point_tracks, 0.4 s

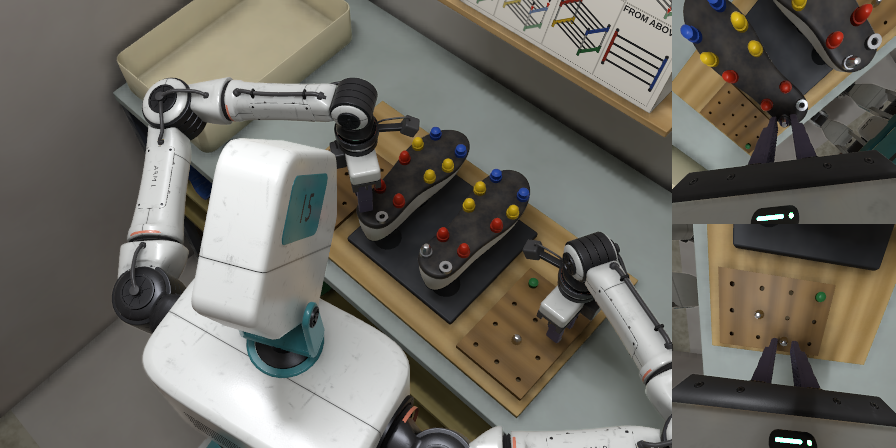R 389 180 1353, 8 51 86, 71 -63 31, 25. L 49 -47 1383, 9 51 86, 18 84 -52, 24. Base. Camera 1344, -8 -51 -85
0: (572.1, 296.8, 1.250)
1: (551.6, 335.4, 1.346)
2: (567.6, 318.0, 1.360)
10: (358.6, 156.9, 1.280)
11: (365.1, 206.8, 1.372)
12: (360.3, 186.3, 1.395)
base: (0.000, 0.000, 0.000)

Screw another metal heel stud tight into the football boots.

0: (571.3, 298.7, 1.256)
1: (551.0, 337.0, 1.352)
2: (566.9, 319.7, 1.366)
10: (358.6, 156.8, 1.280)
11: (368.2, 205.7, 1.372)
12: (357.2, 187.1, 1.394)
